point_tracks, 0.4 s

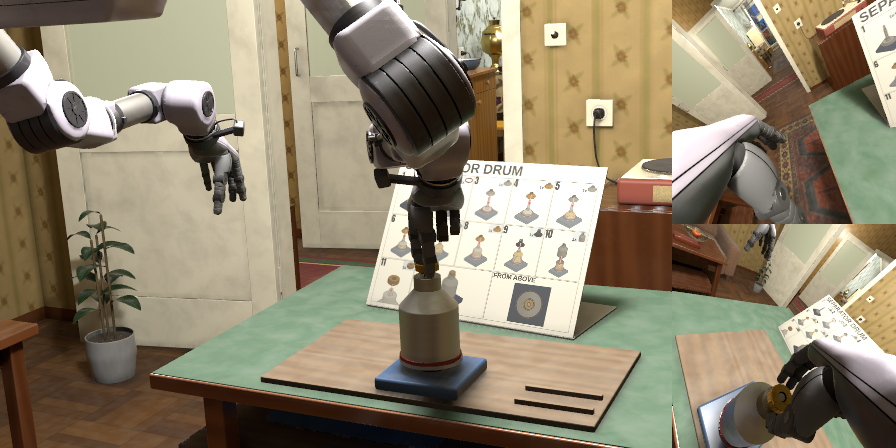R 132 56 1424, 8 97 22, -6 -21 98, 40, tips 15 19 125, 23 74 126, 5 75 126, -11 40 66, -27 37 60. L -200 -42 1813, 6 97 22, -21 23 -95, 96, tips 15 12 123, 26 -105 124, 5 -106 125, -16 -106 122, -40 -102 103. Base. Camera 575, -6 -97 -22
0: (420.6, 180.5, 1.398)
1: (428.7, 266.9, 1.394)
2: (422.5, 256.4, 1.453)
3: (0.015, 0.019, 0.125)
4: (0.023, 0.074, 0.126)
5: (0.005, 0.075, 0.126)
6: (-0.011, 0.040, 0.066)
7: (-0.027, 0.037, 0.060)
10: (221.0, 136.1, 1.786)
11: (216.8, 207.2, 1.758)
12: (236.4, 194.0, 1.868)
13: (0.015, 0.012, 0.123)
14: (0.026, -0.105, 0.124)
15: (0.005, -0.106, 0.125)
16: (-0.016, -0.106, 0.122)
17: (-0.040, -0.102, 0.103)
base: (0.000, 0.000, 0.000)

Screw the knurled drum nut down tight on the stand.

0: (421.1, 180.1, 1.397)
1: (443.1, 263.2, 1.406)
2: (407.8, 259.0, 1.442)
3: (0.015, 0.018, 0.124)
4: (0.023, 0.074, 0.125)
7: (-0.027, 0.037, 0.059)
10: (220.8, 136.0, 1.786)
11: (216.5, 207.1, 1.758)
12: (236.1, 194.0, 1.868)
